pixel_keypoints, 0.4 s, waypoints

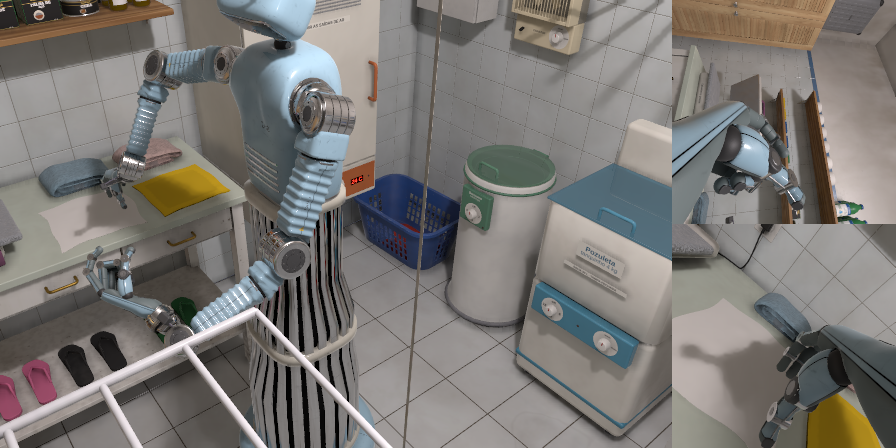R -705 -82 2010, 1 83 56, -63 -43 65, 80, tips 16 41 127, 25 137 127, 6 138 127, -11 138 122, -28 141 106. L -483 65 1357, 3 -98 19, 100 2 -5, 26, tips 17 -54 128, 16 -123 127, 7 -70 82, -9 -63 72, -20 -61 63. Camera 1996, -1 -83 -56

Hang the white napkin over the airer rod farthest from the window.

R283437542295491543285475538t500499500i500499500m500500500r500500500l500500500 L274625500287543500270542500t499499499i500500500m500501500r500500500l501500500
